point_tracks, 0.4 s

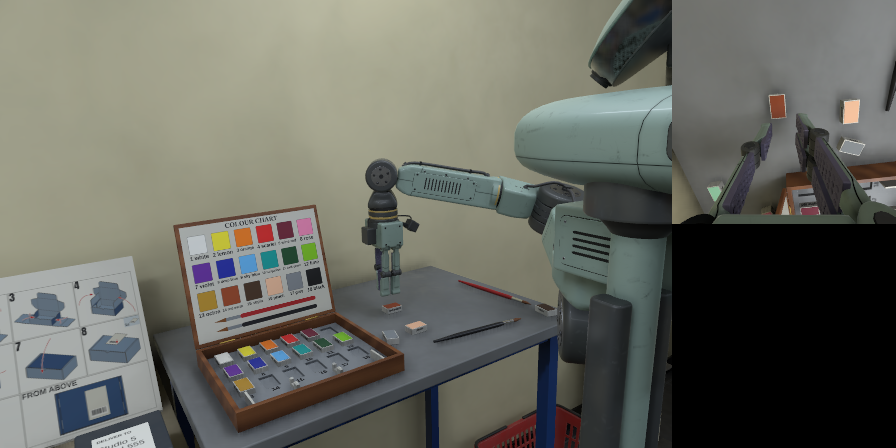R 111 135 1049, 5 98 20, 37 16 -91, 30. Base. Camera 422, -6 -98 -20
0: (382.6, 231.1, 1.025)
1: (379.3, 280.2, 1.072)
2: (389.8, 286.5, 1.026)
base: (0.000, 0.000, 0.000)

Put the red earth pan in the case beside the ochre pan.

0: (388.4, 237.1, 1.045)
1: (384.3, 285.2, 1.091)
2: (396.4, 291.3, 1.047)
